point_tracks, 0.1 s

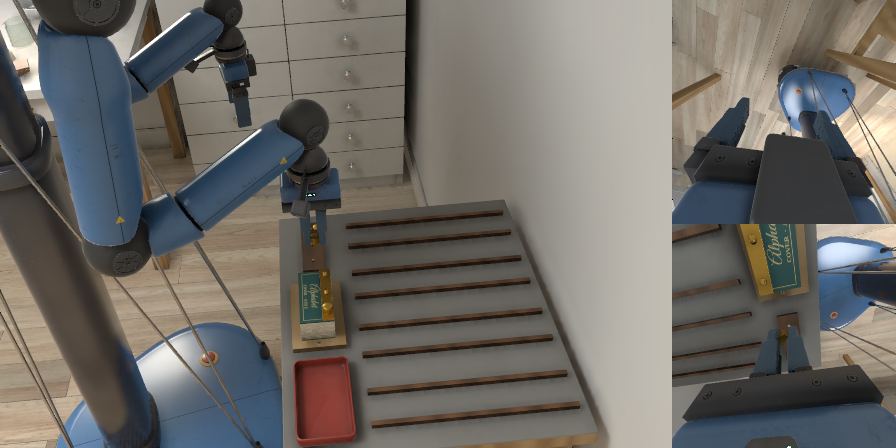R -37 18 1181, 5 75 66, -100 8 -2, 14. L -208 -249 1490, 5 75 66, 29 62 -73, 94. Base. Camera 880, -5 -75 -66
0: (308.3, 178.0, 1.101)
1: (323.6, 232.7, 1.181)
2: (303.5, 234.4, 1.181)
10: (230.2, 57.1, 1.411)
11: (243.9, 121.2, 1.449)
12: (233.7, 94.7, 1.532)
base: (0.000, 0.000, 0.000)

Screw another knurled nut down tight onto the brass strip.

0: (312.8, 194.0, 1.064)
1: (327.5, 249.5, 1.144)
2: (308.2, 251.1, 1.144)
